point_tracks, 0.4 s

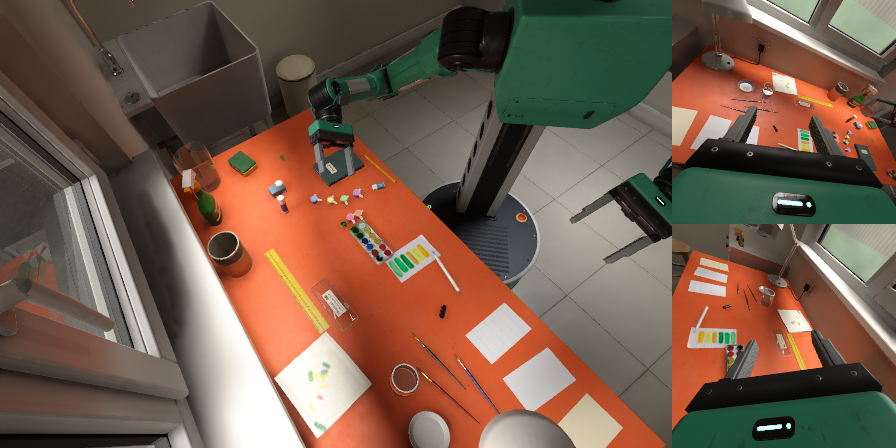R 3 -139 887, 15 97 -18, -82 2 -57, 79. L 473 25 636, -79 57 23, -51 -81 27, 78. Camera 970, -8 -51 -85
0: (329.3, 125.2, 0.909)
1: (351.8, 169.8, 0.915)
2: (319.9, 167.2, 0.859)
10: (659.8, 197.8, 0.608)
11: (575.2, 214.9, 0.649)
12: (613.6, 259.1, 0.623)

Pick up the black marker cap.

0: (346.3, 139.9, 0.899)
1: (361.9, 186.7, 0.926)
2: (341.5, 184.5, 0.855)
10: (647.6, 193.3, 0.611)
11: (567.4, 220.2, 0.656)
12: (604.9, 256.3, 0.641)
